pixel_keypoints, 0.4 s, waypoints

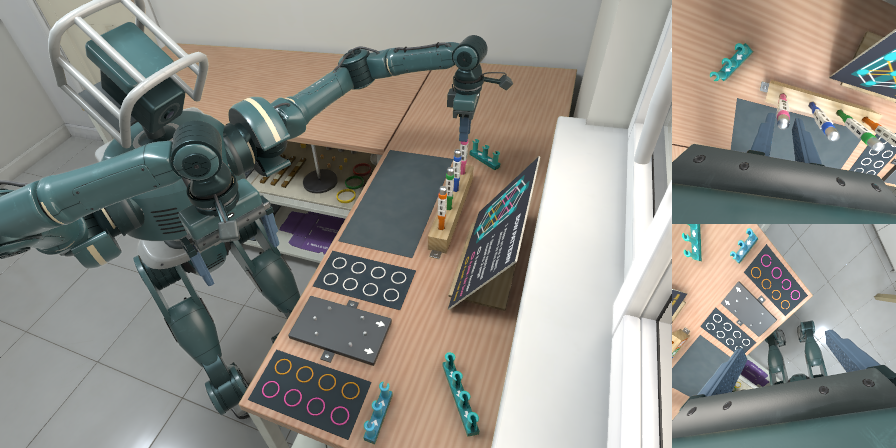R -152 53 753, 13 71 69, -80 49 -35, 110. L 326 -231 1190, 13 72 68, -35 67 -65, 25. Base. Camera 1638, -13 -71 -69

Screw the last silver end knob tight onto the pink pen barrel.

L630298500634369498620357503 B500500500
